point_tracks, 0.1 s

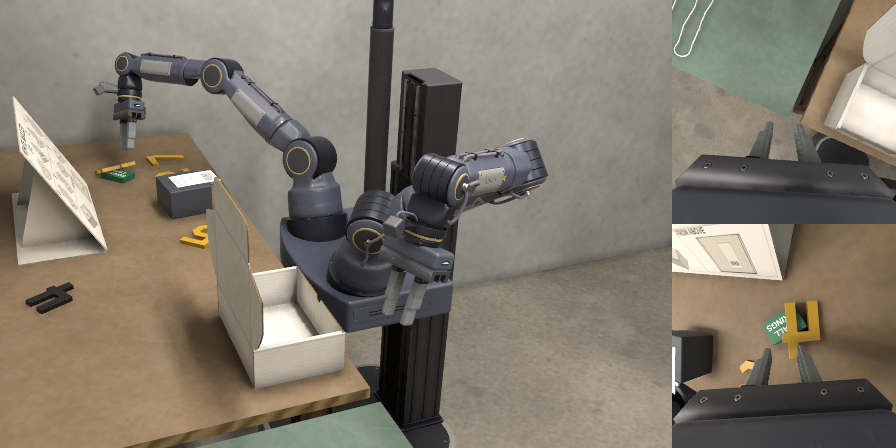R -590 -223 2203, -4 100 -2, -62 -1 79, 35. L 100 141 1248, -27 94 20, -67 -33 67, 30. Base. Camera 844, 2 -90 -43
0: (128.1, 101.7, 2.206)
1: (129.9, 143.4, 2.181)
2: (122.1, 144.8, 2.225)
10: (419.7, 240.9, 1.224)
11: (386.3, 304.9, 1.265)
12: (409.0, 317.8, 1.231)
base: (0.000, 0.000, 0.000)

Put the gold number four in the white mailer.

0: (129.5, 112.3, 2.220)
1: (131.3, 153.8, 2.196)
2: (123.5, 154.9, 2.239)
10: (419.5, 240.8, 1.224)
11: (386.2, 304.8, 1.265)
12: (408.9, 317.7, 1.231)
